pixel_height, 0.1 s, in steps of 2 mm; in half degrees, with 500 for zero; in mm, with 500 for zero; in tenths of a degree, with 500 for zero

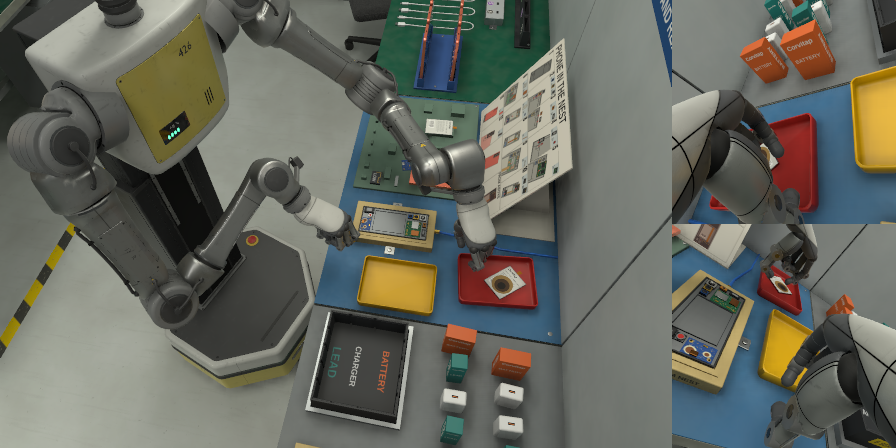R -52 985 629, 10 99 -4, 91 -11 -40, 9, tips 17 33 122, 18 69 123, 7 47 80, -11 43 71. L 238 1003 590, 1 100 1, -33 0 94, 22, tips 15 -23 122, 17 -76 124, 7 -47 80, -11 -43 71. Base. Camera 1860, -5 82 57, 100 6 0

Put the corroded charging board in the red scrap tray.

R337240437500500500501t500500500i500500500m500500500r500500500 L443246428500511502493t501496500i501507500m500500500r500500500 B500500500
